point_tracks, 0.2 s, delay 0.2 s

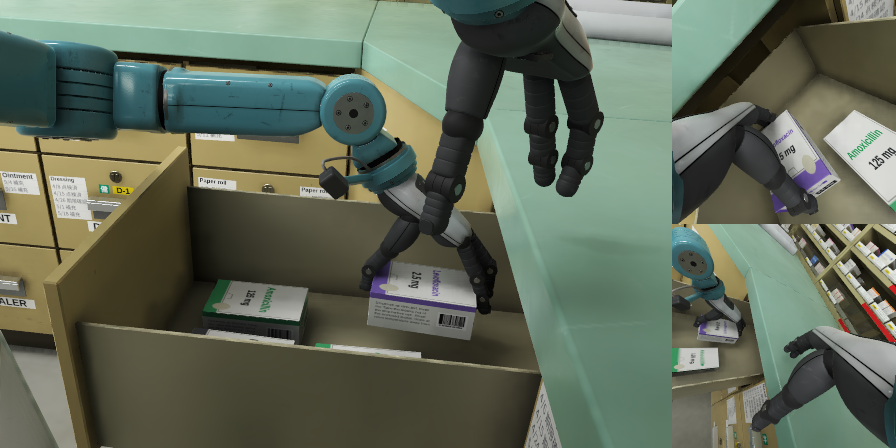R 103 -20 381, -5 89 46, 78 -26 57, 96, tips 15 -12 123, 21 106 124, 4 106 125. L 100 79 685, -9 90 43, -98 -15 12, 96, tips 15 18 119, 22 -113 121, 4 -108 124. Camera 468, 5 -89 -46
0: (537.0, -13.6, 0.326)
1: (435.6, 213.7, 0.348)
2: (552.5, 171.5, 0.414)
3: (0.015, -0.012, 0.123)
4: (0.021, 0.106, 0.124)
5: (0.004, 0.106, 0.125)
10: (441.1, 194.7, 0.633)
11: (372.7, 284.4, 0.692)
12: (475.7, 301.4, 0.678)
13: (0.015, 0.018, 0.119)
14: (0.022, -0.113, 0.121)
15: (0.004, -0.108, 0.124)

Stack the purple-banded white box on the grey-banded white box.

0: (537.1, -13.6, 0.326)
1: (435.6, 213.8, 0.348)
2: (552.6, 171.6, 0.414)
10: (377.3, 200.1, 0.613)
11: (313.3, 292.5, 0.671)
12: (418.4, 309.5, 0.657)
13: (0.015, 0.013, 0.120)
14: (0.021, -0.103, 0.125)
15: (0.004, -0.106, 0.124)
